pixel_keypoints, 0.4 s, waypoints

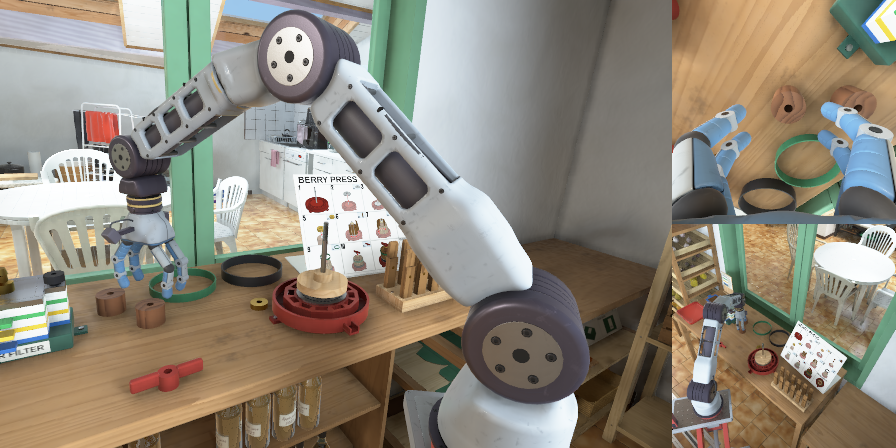R -366 116 761, -6 95 30, -95 -14 28, 84, tips 18 -50 147, 18 50 146, -18 50 147, -18 -50 147. Camera 437, 7 -96 -28

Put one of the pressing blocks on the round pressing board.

R306501500334595498290578500t500500500i500501500m500500500r500500500
